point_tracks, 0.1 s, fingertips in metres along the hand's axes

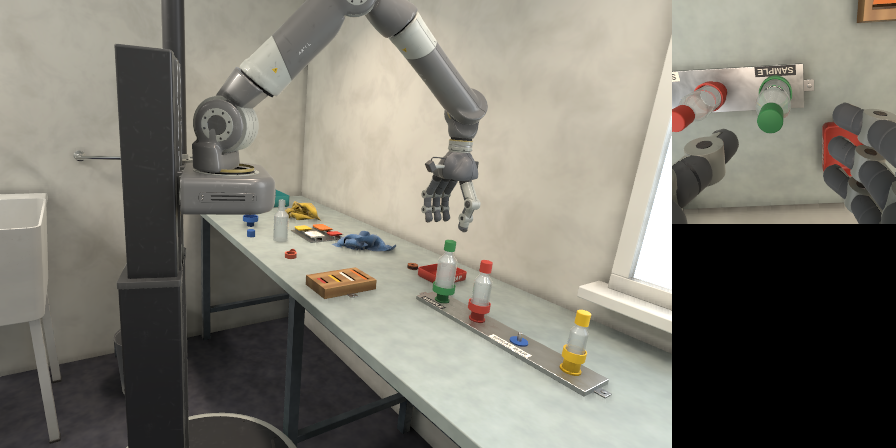R 303 -16 1108, -7 97 25, -43 -25 87, 77, tips 0 -51 176, 30 49 178, 0 49 178, -30 49 178. Base. Camera 482, 7 -97 -25
0: (455.5, 172.0, 1.078)
1: (461.8, 221.7, 1.066)
2: (437.4, 212.8, 1.150)
3 thumb: (0.000, -0.051, 0.176)
4 index: (0.030, 0.049, 0.178)
5 middle: (0.000, 0.049, 0.178)
6 ring: (-0.030, 0.049, 0.178)
base: (0.000, 0.000, 0.000)

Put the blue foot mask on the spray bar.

0: (440.1, 171.3, 1.121)
1: (445.7, 219.2, 1.110)
2: (423.2, 210.5, 1.194)
3 thumb: (0.000, -0.052, 0.176)
